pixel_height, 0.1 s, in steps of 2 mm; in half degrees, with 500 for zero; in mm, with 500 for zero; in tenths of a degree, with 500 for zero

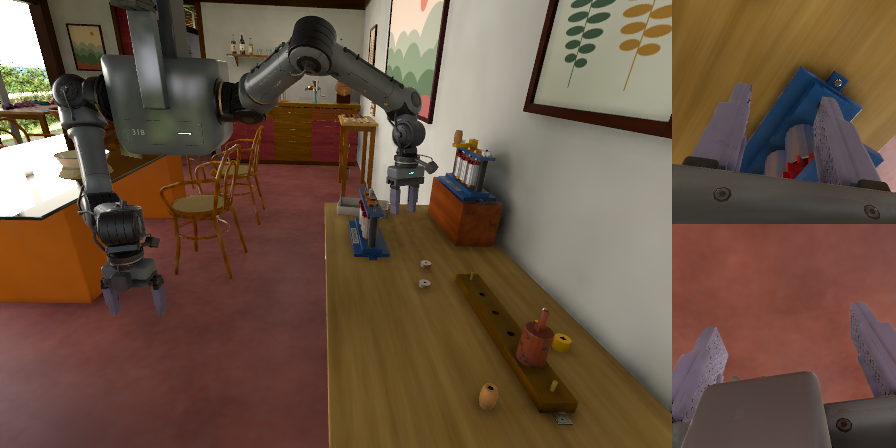R -446 519 662, 0 100 0, -100 0 -3, 94. L 206 346 924, 3 100 -7, -91 0 -42, 48. Base. Camera 1303, 1 40 92, 100 -4 0

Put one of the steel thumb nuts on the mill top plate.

R138307392 L413222461503494501500 B500500500
